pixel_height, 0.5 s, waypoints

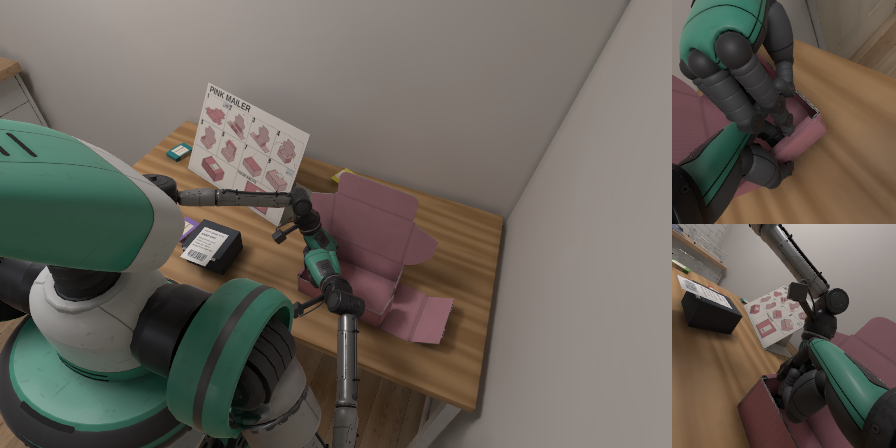R -19 849 605, -20 86 47, -31 -51 80, 0, tips 21 44 80, 17 54 126, 6 43 74, -10 40 66, -22 38 60. L -6 914 657, -19 97 13, -81 -23 54, 7, tips 13 -34 123, 23 -57 124, 6 -55 124, -11 -45 57, -22 -42 51. Base. Camera 937, 5 74 67, 100 -6 0

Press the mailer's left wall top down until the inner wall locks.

R309273065495500499500t500500500i501488496m500500500r500500500l500500500 L313266022499499499493t503495499i500500501m500499500r501501499l501500500 B500500500
